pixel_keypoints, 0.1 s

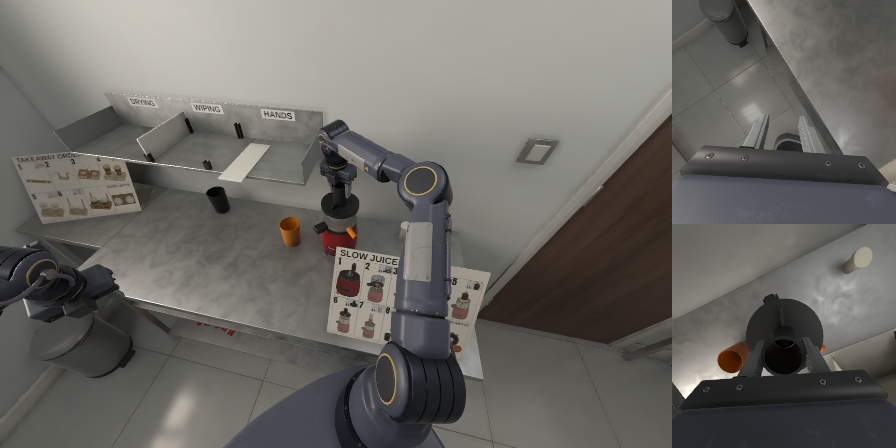R 16 -115 853, 9 57 81, 86 37 -36, 51. L -511 175 541, -20 48 85, 77 -46 44, 42. Base. Head -29 46. Camera 1603, 0 -69 -72

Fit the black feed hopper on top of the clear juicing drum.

R501411500492443506515456495 L231595500 B500500500
